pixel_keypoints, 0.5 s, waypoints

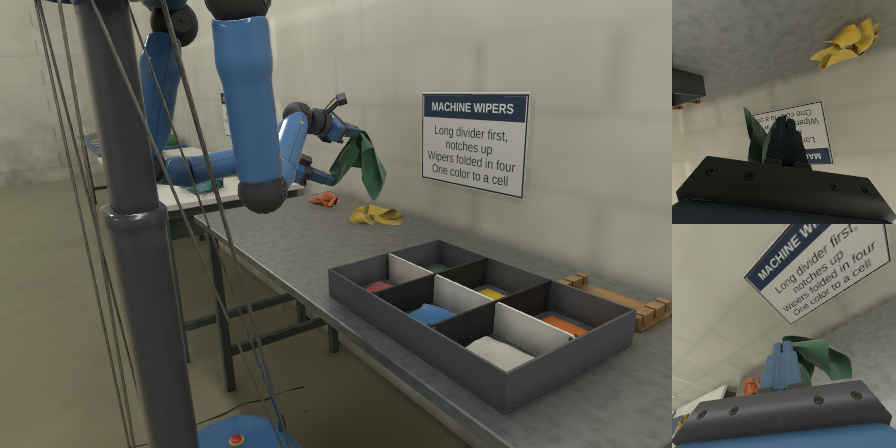R 54 -266 1407, 68 3 73, 54 66 -53, 2. L -21 -135 1499, 89 29 34, -12 -59 80, 2. Base. Camera 512, -5 -96 -29

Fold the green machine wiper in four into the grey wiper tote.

R488351501515359500518362503 L456417499492432496493436500 B500500500
